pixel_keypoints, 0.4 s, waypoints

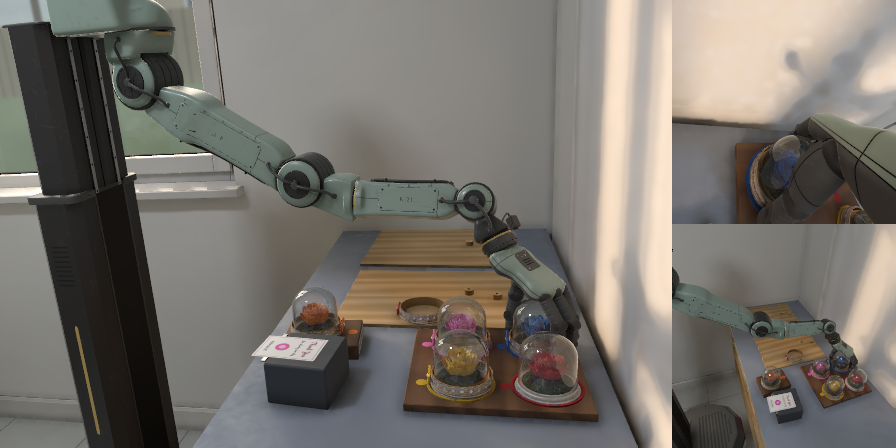R 368 198 1074, 7 96 27, 62 17 -77, 99, tips 20 -3 149, 27 115 150, 5 116 150, -16 111 145. Base. Camera 550, -8 -96 -27

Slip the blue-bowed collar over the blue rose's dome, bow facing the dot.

R701569500672645502731678498t500497500i500504500m500501500r500508500 B500500500
